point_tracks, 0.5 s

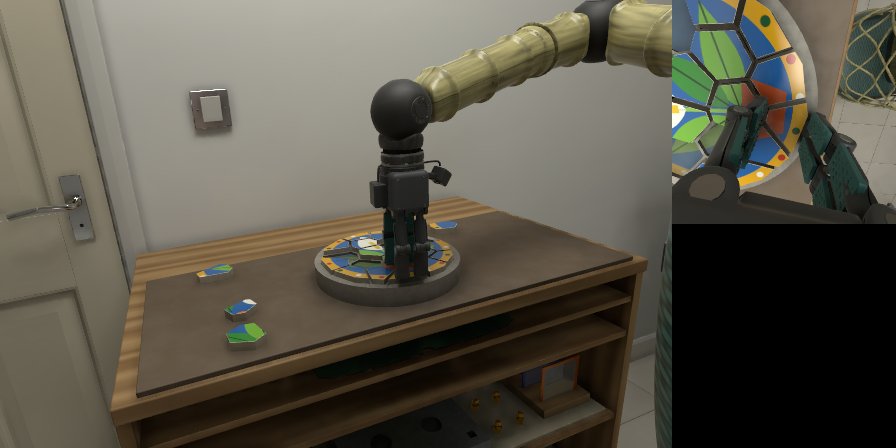R 111 56 695, 8 95 30, 16 28 -95, 47. Base. Camera 343, -7 -95 -30
0: (402.1, 184.7, 0.659)
1: (398.2, 251.0, 0.727)
2: (411.2, 266.3, 0.663)
base: (0.000, 0.000, 0.000)

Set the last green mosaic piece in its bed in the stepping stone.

0: (338.3, 190.5, 0.616)
1: (331.9, 260.2, 0.687)
2: (358.5, 277.9, 0.617)
